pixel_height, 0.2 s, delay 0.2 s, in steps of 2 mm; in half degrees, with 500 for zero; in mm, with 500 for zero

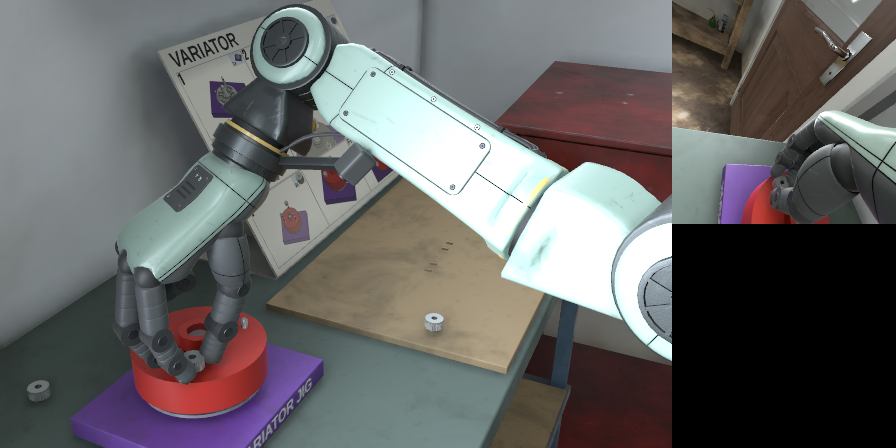R -121 385 553, 0 100 0, -86 0 -51, 9, tips 18 42 148, 31 70 149, 7 71 149, -13 52 68. Camera 1278, 0 43 90, 100 0 0

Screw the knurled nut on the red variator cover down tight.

R193352447501571500491t504517494i498492497m500494497r500499500
